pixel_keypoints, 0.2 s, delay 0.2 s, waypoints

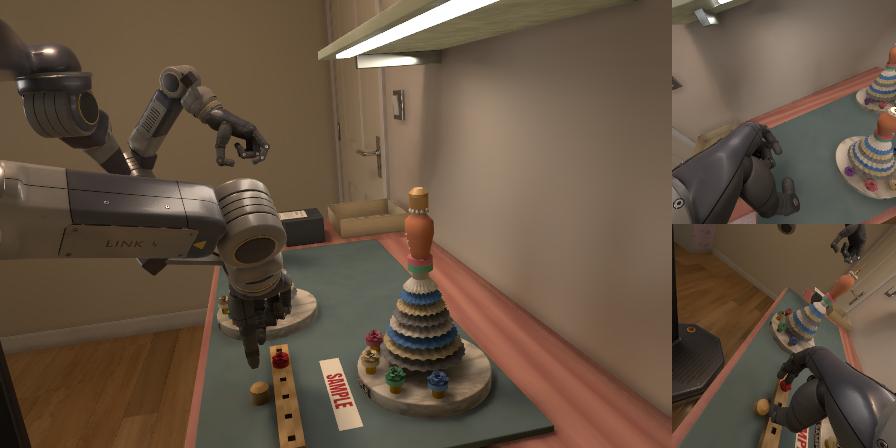R -110 163 632, 4 95 30, -13 -30 95, 37, tips 15 20 124, 24 73 125, 6 73 125, -10 40 66, -22 39 60. L -200 -123 1022, 13 99 -7, -98 12 -16, 22, tips 17 -21 107, 17 -72 108, 6 -44 74, -10 -40 66, -21 -39 60. Base. Camera 1245, -7 -96 -27

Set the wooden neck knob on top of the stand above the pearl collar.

R408577489423720482414686487t500499500i500500500m500500500r499500500l500500500 L401334501396415500418413501t500500500i500500500m500500500r500500500l500500500 B501500500
